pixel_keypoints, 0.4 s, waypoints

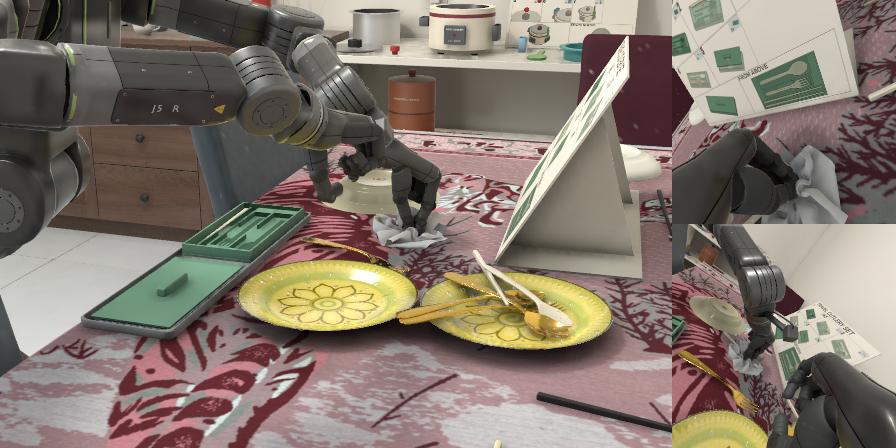R 16 -42 1092, 23 80 55, 59 -56 57, 9, tips 18 30 106, 18 64 108, 7 44 74, -10 41 66, -22 39 60. L 116 3 1331, 1 95 32, -95 11 -29, 0, tips 16 -41 125, 24 -51 126, 5 -44 124, -10 -43 56, -22 -42 51. Base. Camera 1197, -1 -95 -32

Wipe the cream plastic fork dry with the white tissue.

R489320500506455501518439499t500500499i500500500m500500499r500500500l500500500 L578375498570494498583492498t500489496i498507497m500501499r500500500l500500499 B500500500
